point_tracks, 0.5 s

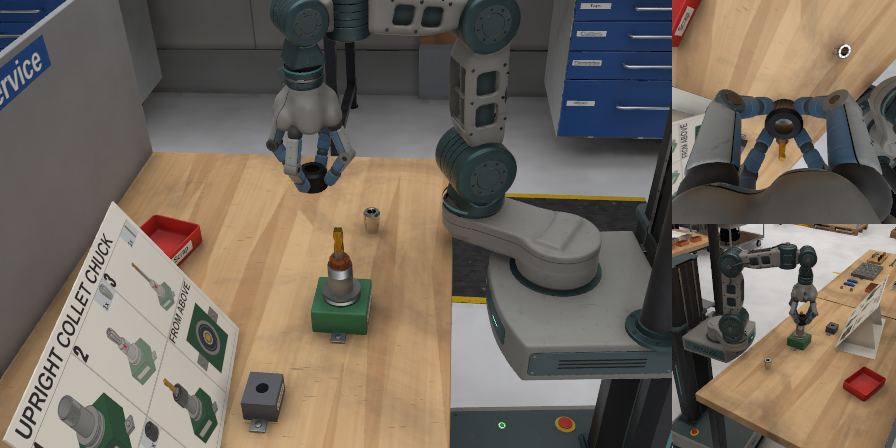R -39 -84 1191, 5 81 58, 92 19 -35, 43, tips 0 -31 157, 31 0 157, 0 31 157, -31 0 157. Base. Camera 834, -5 -81 -58
0: (305.5, 105.0, 1.121)
1: (293.6, 168.4, 1.202)
2: (328.6, 174.9, 1.180)
3: (0.000, -0.031, 0.157)
4: (0.031, 0.000, 0.157)
5: (0.000, 0.031, 0.157)
6: (-0.031, 0.000, 0.157)
base: (0.000, 0.000, 0.000)

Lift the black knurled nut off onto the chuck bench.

0: (303.2, 117.1, 1.159)
1: (296.6, 177.6, 1.240)
2: (320.7, 184.6, 1.218)
3: (0.000, -0.007, 0.146)
4: (-0.006, -0.001, 0.135)
5: (-0.002, -0.006, 0.136)
6: (0.008, -0.001, 0.134)
